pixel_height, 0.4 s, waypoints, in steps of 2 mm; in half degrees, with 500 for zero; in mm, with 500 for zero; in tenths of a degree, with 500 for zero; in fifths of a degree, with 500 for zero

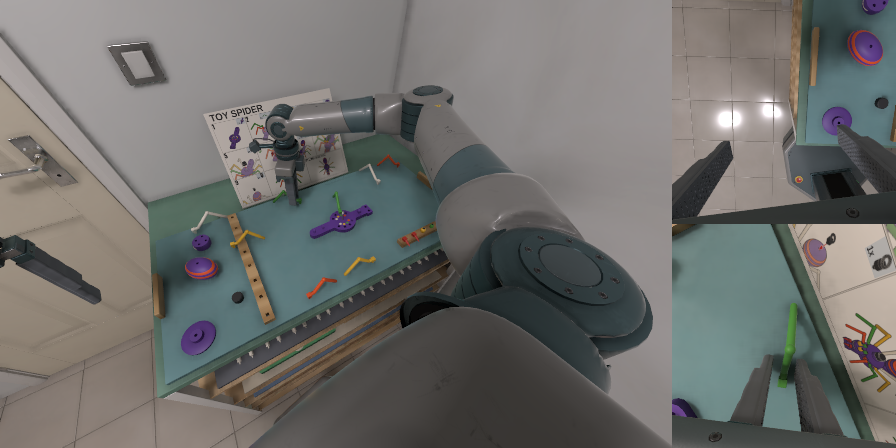R -140 544 585, -2 100 0, 6 0 100, 27. L -431 349 113, 0 100 0, 78 0 63, 128. Base. Head -39 49. Camera 1383, 0 76 65, 100 0 0

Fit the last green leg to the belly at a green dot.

R293197419500500500473 L031323517 E501500
